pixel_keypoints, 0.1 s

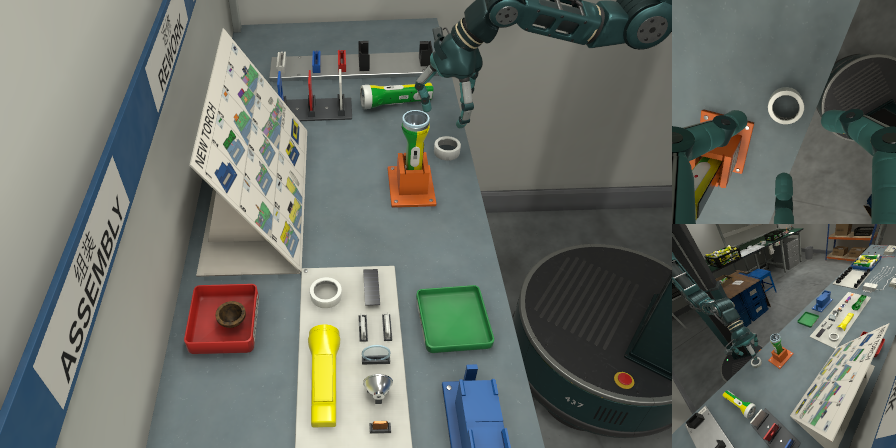R 235 -238 1282, 3 70 71, 97 14 -18, 78, tips 0 -47 153, 41 24 152, -41 24 152. Base. Camera 878, -3 -70 -72

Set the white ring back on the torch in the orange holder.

R617279529587348527636357526t500500499i499500500m499501500 B500500500
